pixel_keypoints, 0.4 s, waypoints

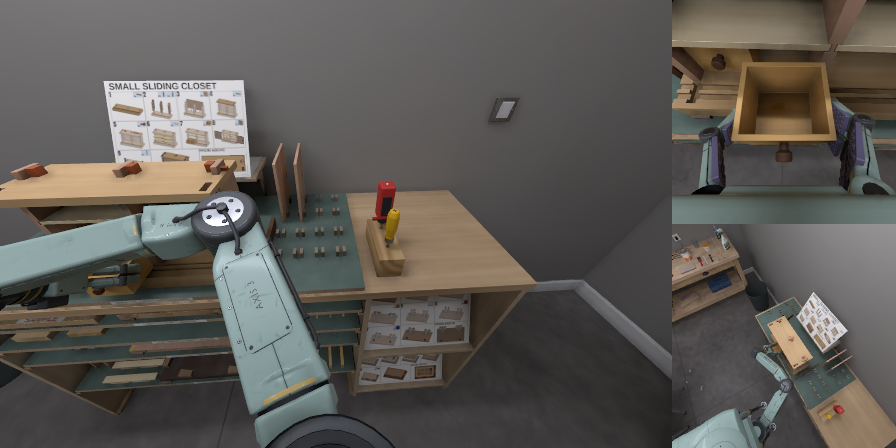R -525 120 524, -5 14 99, 100 -6 6, 92. Base. Camera 511, 0 -80 -60

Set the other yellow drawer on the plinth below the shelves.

R219580519256573516301570513 B500500500
